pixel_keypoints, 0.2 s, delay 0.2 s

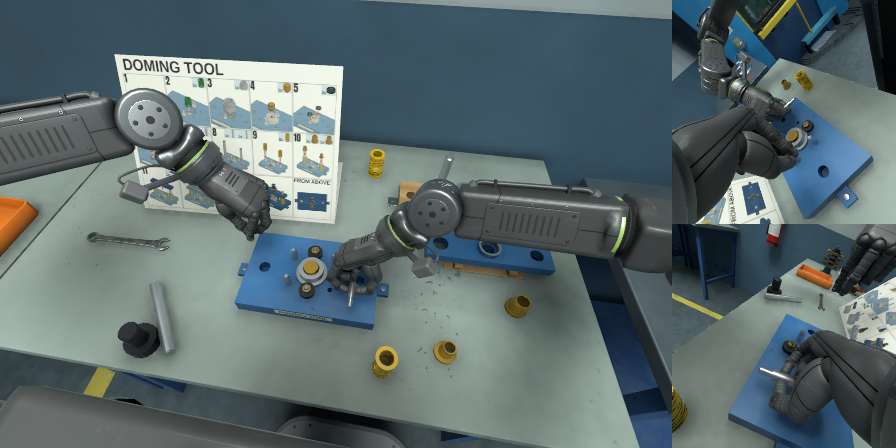R 24 114 528, -8 83 55, -98 -17 12, 3, tips 15 27 90, 15 48 92, 5 36 57, -8 35 51, -18 34 46. L -132 13 497, 0 60 80, -96 -23 17, 0, tips 12 -34 104, 20 -40 105, 5 -40 105, -8 -34 51, -18 -33 46. Base. Head 9 53. Camera 547, 0 -60 -80

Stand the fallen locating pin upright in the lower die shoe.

R514522407516590473506590467t500503499i500497499m500500500r500500500l500500500 L395429500408507501422513500t499497499i500499500m500501500r500500500l500500500 B500500500
